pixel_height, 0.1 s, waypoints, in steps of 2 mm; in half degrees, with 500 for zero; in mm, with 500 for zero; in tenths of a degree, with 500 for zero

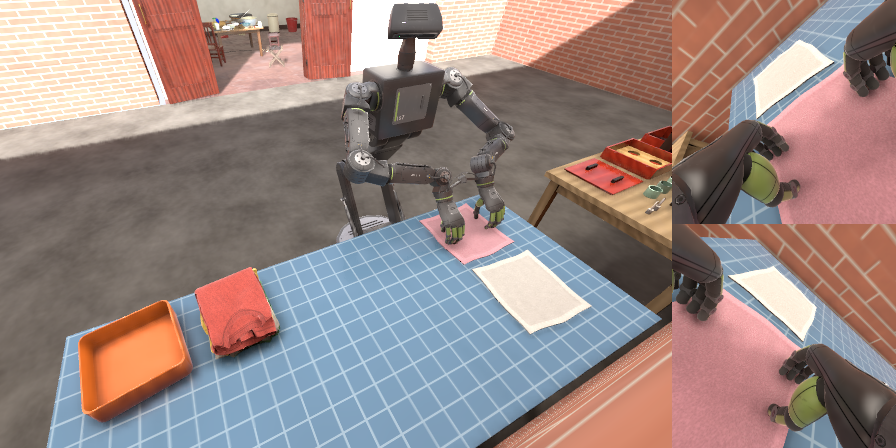R 424 802 813, 0 100 0, 44 0 -90, 45, tips 15 17 124, 21 77 125, 4 77 125, -12 78 122, -28 79 109. L 573 801 888, 0 100 0, -44 0 90, 45, tips 15 -17 124, 21 -76 125, 4 -77 125, -12 -77 122, -28 -79 109. Base. Camera 1607, 0 68 74, 100 0 0

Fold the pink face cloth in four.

R448235398500500500499t500500500m500501500l500499500 L481222399t500500500m500500500r500500500l500500500 B500500500
